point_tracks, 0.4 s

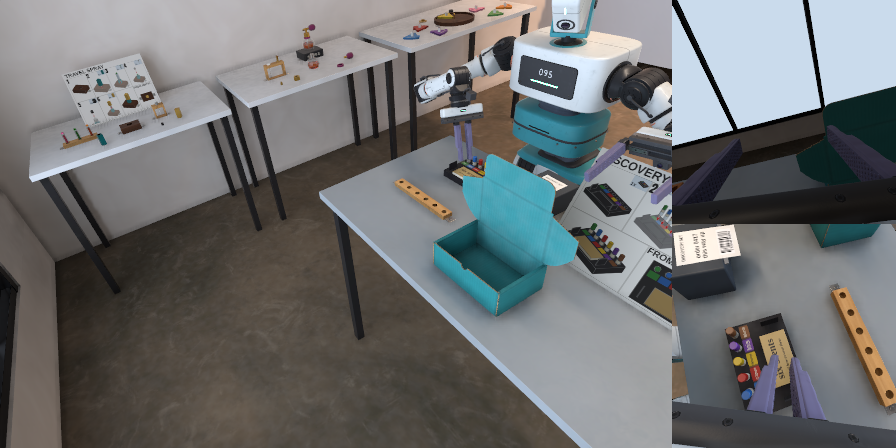R 435 -228 1462, 16 96 23, -99 15 4, 18. L 589 -81 895, -79 58 -19, -47 -39 79, 128. Base. Camera 875, -14 -78 -61
0: (461.0, 119.3, 1.434)
1: (469.8, 154.6, 1.461)
2: (458.6, 156.4, 1.463)
10: (659.0, 151.7, 0.917)
11: (587.5, 173.0, 0.953)
12: (659.0, 195.9, 0.836)
base: (0.000, 0.000, 0.000)

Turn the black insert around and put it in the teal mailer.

0: (464.5, 116.8, 1.443)
1: (465.6, 153.4, 1.471)
2: (455.4, 152.6, 1.485)
10: (658.9, 151.7, 0.917)
11: (587.4, 173.0, 0.953)
12: (658.9, 196.0, 0.836)
